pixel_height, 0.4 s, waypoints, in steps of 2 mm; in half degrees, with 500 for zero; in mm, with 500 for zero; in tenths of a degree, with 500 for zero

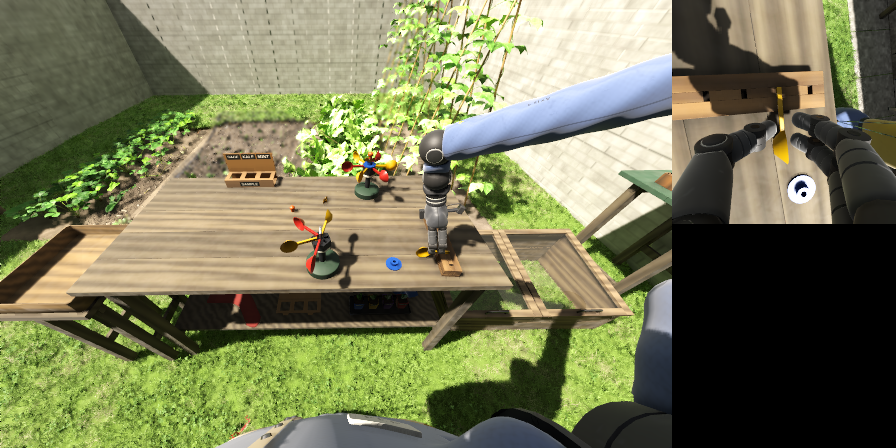R 349 614 519, 21 96 -18, -20 -14 -97, 18, tips 0 -21 177, 15 19 178, -15 20 178. Base. Camera 1509, 0 70 72, 100 0 0

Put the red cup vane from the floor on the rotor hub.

R419234477504491505499t500500500i500500500m500500500 B500500500
